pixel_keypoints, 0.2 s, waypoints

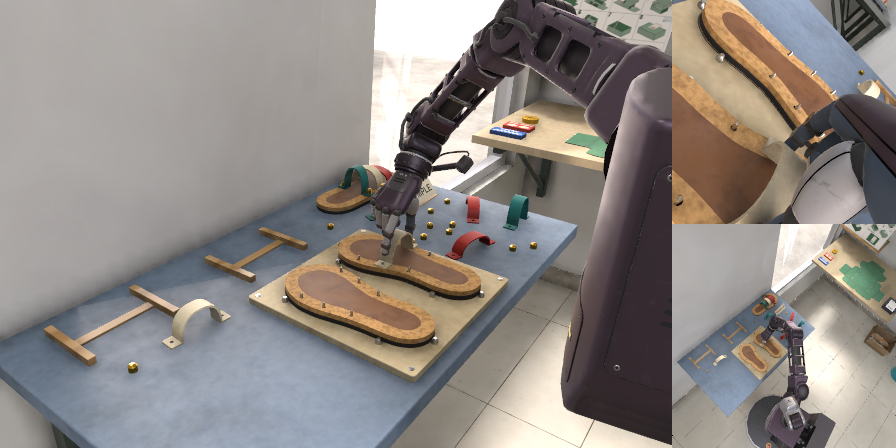R 103 30 986, -3 90 43, -61 32 -73, 43, tips 12 0 105, 13 75 105, 5 38 52, -9 36 47, -18 35 43. Base. Camera 513, 2 -90 -44

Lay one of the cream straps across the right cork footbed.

R564425500567517495552532506t500503500i500497500m500500500r500500500l500500500 B500501500
